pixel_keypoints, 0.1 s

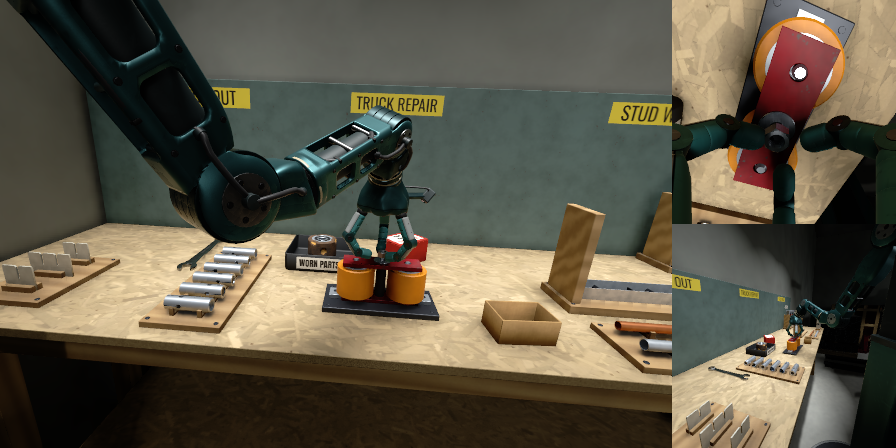R 82 65 622, -4 96 28, -24 27 -93, 31, tips 0 -25 138, 20 12 136, -20 12 136. Base. Camera 335, 4 -96 -28

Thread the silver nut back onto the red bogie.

R556460486551546484549559491t500502498i500500500m500500500 B500500500
